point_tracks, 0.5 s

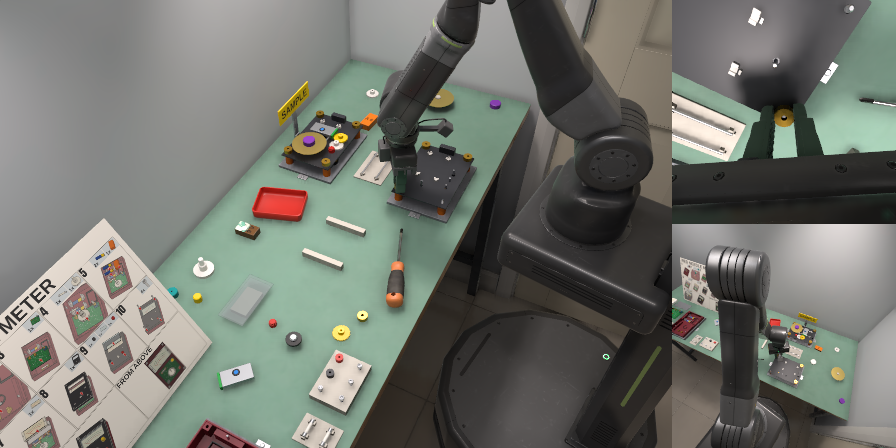R 136 -88 1293, 5 68 73, 9 73 -68, 18. Base. Camera 947, -5 -68 -73
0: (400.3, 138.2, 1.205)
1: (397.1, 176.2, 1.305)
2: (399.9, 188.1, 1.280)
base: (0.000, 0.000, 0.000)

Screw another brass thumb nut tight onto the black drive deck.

0: (399.9, 138.5, 1.204)
1: (386.8, 179.3, 1.300)
2: (410.0, 185.3, 1.284)
